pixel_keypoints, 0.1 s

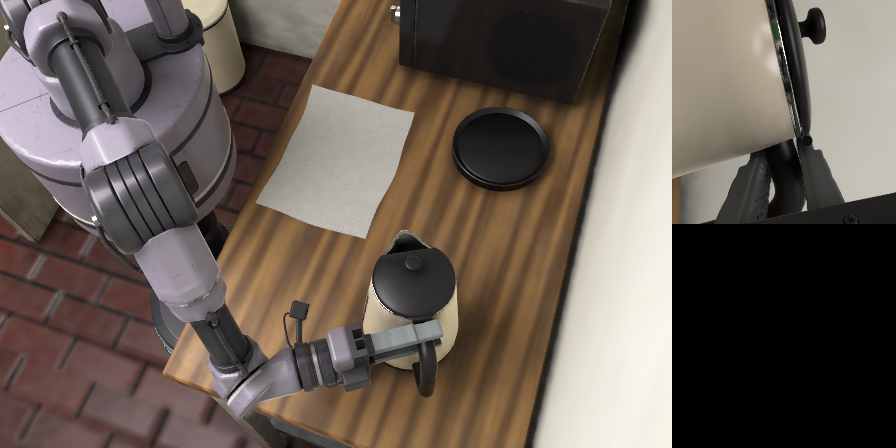R 133 154 934, 97 -23 6, -6 -49 -87, 25. Camera 1100, -7 -46 -88

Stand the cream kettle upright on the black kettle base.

R512682480596652468597645490
